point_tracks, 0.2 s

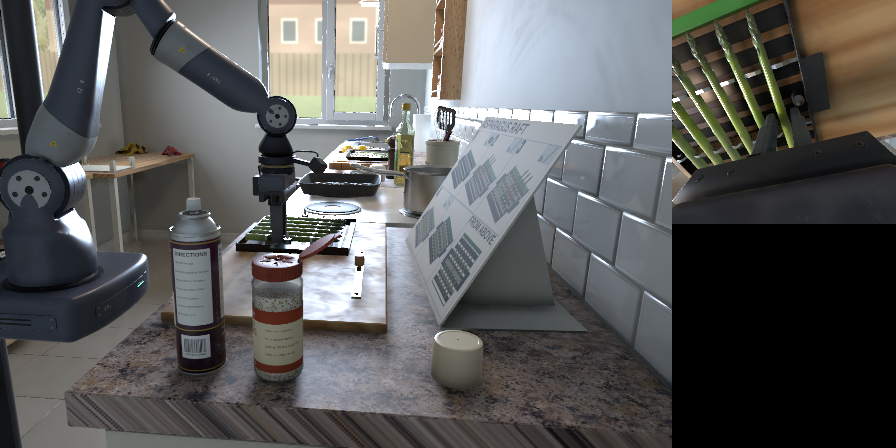R -110 20 959, -1 97 23, -10 23 -97, 22. Base. Camera 285, 1 -97 -23
0: (276.7, 171.3, 0.932)
1: (280.2, 230.9, 0.979)
2: (275.7, 236.2, 0.939)
base: (0.000, 0.000, 0.000)

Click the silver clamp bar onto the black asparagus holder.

0: (277.1, 164.9, 0.929)
1: (280.7, 225.0, 0.977)
2: (276.2, 230.1, 0.936)
base: (0.000, 0.000, 0.001)
